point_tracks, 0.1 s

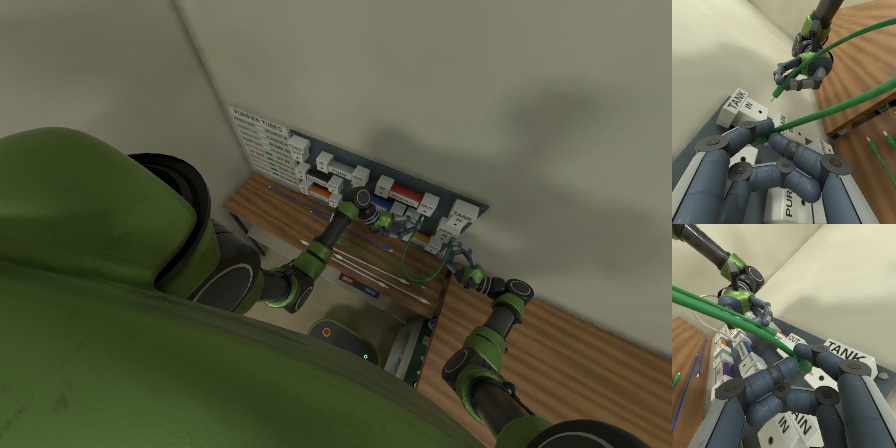R 380 79 756, -59 -80 10, 66 -54 -53, 0, tips 0 6 138, 12 19 147, -12 -20 98. L 269 23 782, 97 22 7, -22 83 51, 0, tips 0 -7 138, 12 -19 147, -12 19 98. Base. Camera 1795, 0 -49 -87
0: (470.4, 275.8, 0.745)
1: (444.8, 247.8, 0.762)
2: (450.3, 244.9, 0.751)
3: (0.000, 0.006, 0.138)
4: (0.012, 0.019, 0.147)
5: (-0.012, -0.020, 0.098)
10: (379.1, 222.0, 0.773)
11: (410.9, 231.8, 0.787)
12: (413.2, 227.1, 0.777)
13: (0.000, -0.007, 0.138)
14: (0.012, -0.019, 0.147)
15: (-0.012, 0.019, 0.098)
base: (0.000, 0.000, 0.000)

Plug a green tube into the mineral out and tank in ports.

0: (471.8, 272.2, 0.749)
1: (446.4, 244.5, 0.765)
2: (451.8, 241.6, 0.754)
3: (0.000, 0.020, 0.128)
4: (0.012, -0.009, 0.133)
5: (-0.012, -0.022, 0.098)
10: (381.4, 219.1, 0.778)
11: (413.0, 228.9, 0.791)
12: (415.3, 224.2, 0.781)
13: (0.000, -0.024, 0.126)
14: (0.012, 0.009, 0.134)
15: (-0.012, 0.022, 0.098)
